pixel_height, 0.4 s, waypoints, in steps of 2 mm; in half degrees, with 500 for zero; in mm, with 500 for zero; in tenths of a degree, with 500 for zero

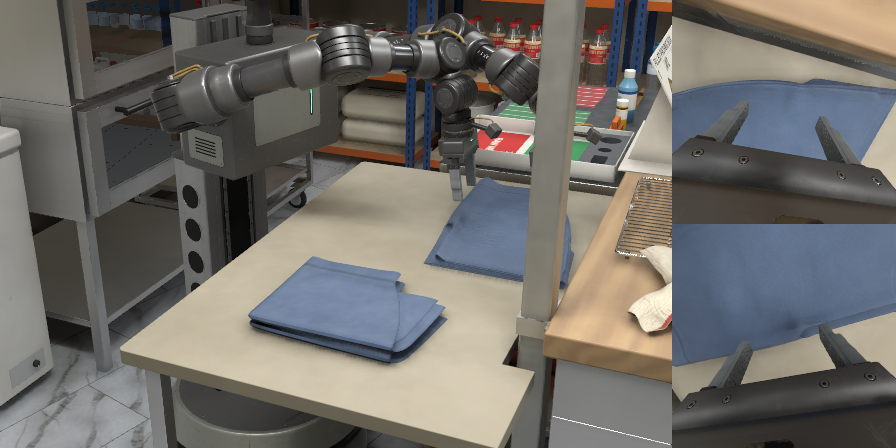R 270 715 1843, 12 99 -6, -41 0 -91, 89. L 451 714 1763, 13 99 -6, -41 0 -91, 90. Base. Camera 1628, -1 40 92, 100 1 0

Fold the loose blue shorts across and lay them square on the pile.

R464186456500500500500 L555199457500500500500 B500500491
